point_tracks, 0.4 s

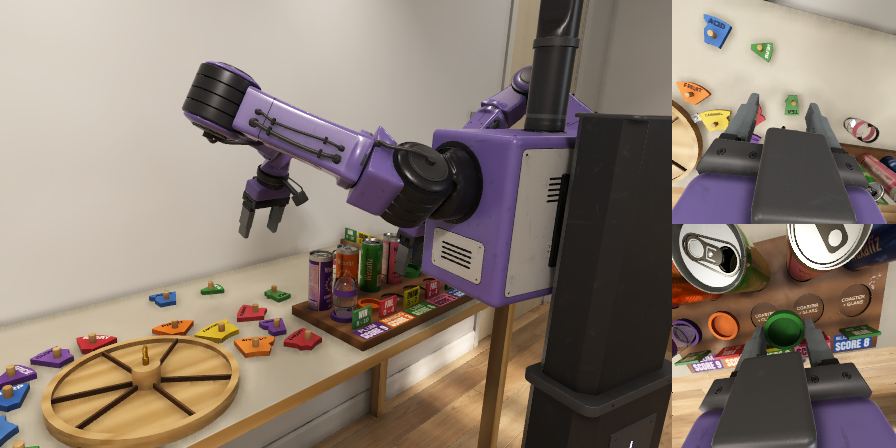R 173 99 1139, -18 90 40, 72 -15 67, 54. L -179 10 1112, -29 82 49, 72 -15 68, 68. Base. Camera 466, 4 -97 -25
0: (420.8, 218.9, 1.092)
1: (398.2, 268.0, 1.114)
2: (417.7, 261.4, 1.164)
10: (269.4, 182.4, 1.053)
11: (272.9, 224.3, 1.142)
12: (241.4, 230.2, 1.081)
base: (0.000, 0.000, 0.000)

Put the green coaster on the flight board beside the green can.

0: (407.4, 239.9, 1.083)
1: (384.4, 288.0, 1.109)
2: (403.1, 281.3, 1.155)
10: (269.3, 182.4, 1.053)
11: (272.9, 224.2, 1.142)
12: (241.4, 230.2, 1.082)
